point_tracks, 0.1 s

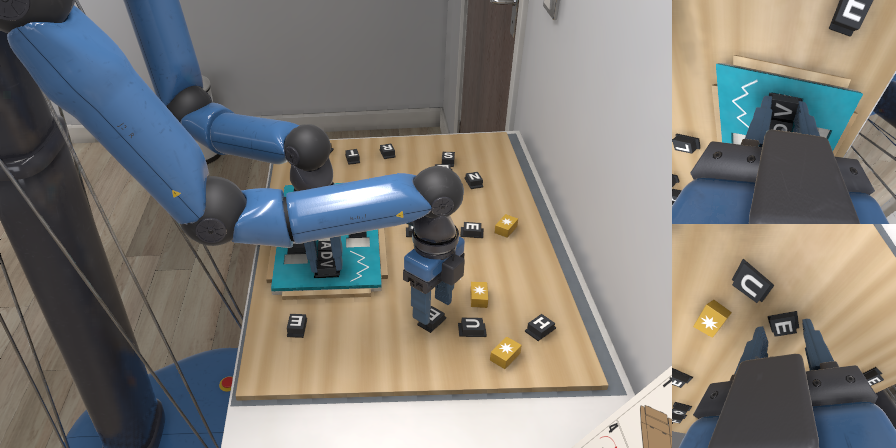R 158 132 1072, 6 80 60, -69 47 -55, 49. L -17 68 1171, 13 86 50, -99 10 9, 33. Base. Camera 1590, -6 -80 -60
0: (433.8, 247.1, 1.000)
1: (444.0, 292.7, 1.091)
2: (418.4, 315.3, 1.053)
10: (315.6, 202.3, 1.112)
11: (310.7, 262.3, 1.174)
12: (340.0, 259.5, 1.169)
base: (0.000, 0.000, 0.000)

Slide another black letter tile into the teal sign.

0: (433.6, 254.4, 1.008)
1: (443.8, 299.0, 1.099)
2: (418.3, 321.6, 1.061)
10: (312.6, 203.4, 1.116)
11: (310.7, 263.0, 1.177)
12: (334.5, 260.7, 1.173)
